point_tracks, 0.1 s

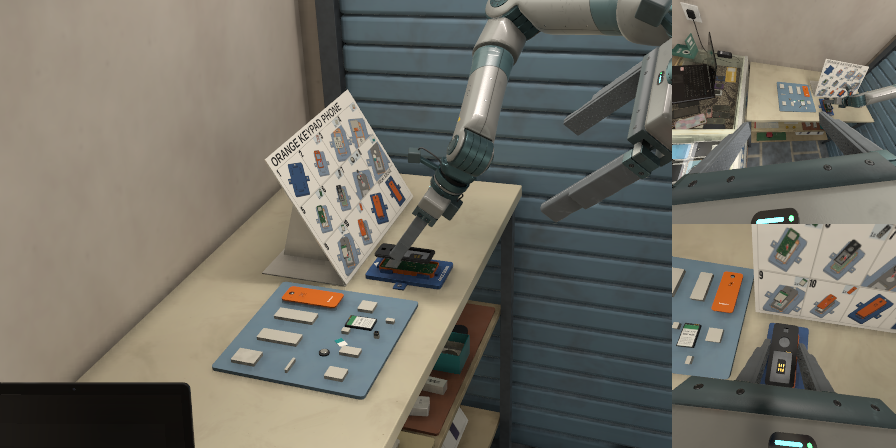R 134 46 1735, -44 68 59, 39 -45 81, 49. L 256 -67 954, -50 40 77, 34 -73 60, 128. Base. Camera 1757, -8 -89 -46
0: (431.4, 204.3, 1.665)
1: (395.7, 253.8, 1.708)
2: (406.9, 237.7, 1.763)
10: (652.0, 108.2, 0.862)
11: (578.1, 118.8, 0.998)
12: (554.7, 210.9, 0.909)
base: (0.000, 0.000, 0.000)

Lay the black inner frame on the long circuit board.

0: (434.9, 204.7, 1.673)
1: (399.9, 253.2, 1.719)
2: (410.0, 238.5, 1.770)
10: (651.9, 108.6, 0.861)
11: (577.9, 119.2, 0.998)
12: (554.5, 211.3, 0.909)
